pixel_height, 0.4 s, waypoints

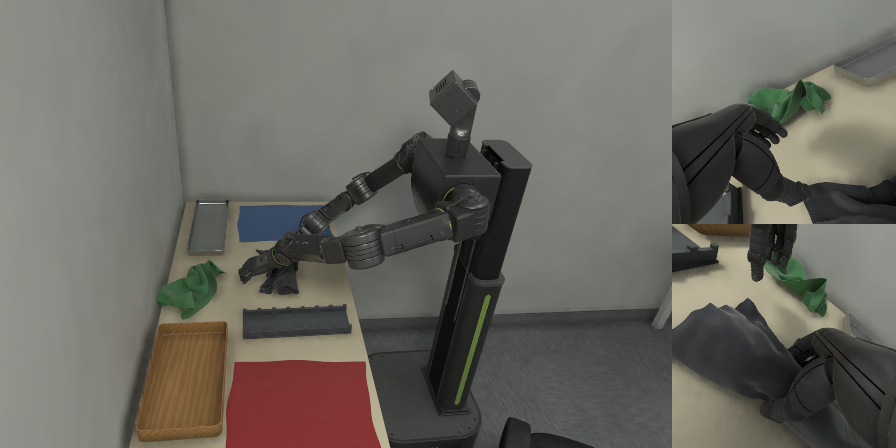R -95 1056 1390, 0 99 -14, -99 -2 -15, 45, tips 13 10 105, 18 67 105, 4 68 105, -11 68 102, -24 64 92. L -179 995 1284, -12 94 33, 99 7 14, 60, tips 13 -3 104, 18 -76 106, 3 -76 105, -10 -76 102, -24 -77 91. Base. Camera 1069, 4 52 85, 100 -7 0

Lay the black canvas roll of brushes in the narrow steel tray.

R284270013500500500484t501515498i500493500m500496500r500499500l500500500 L259275088495500500499t500500500i500500500m500500500r500500500l500499500 B500500500
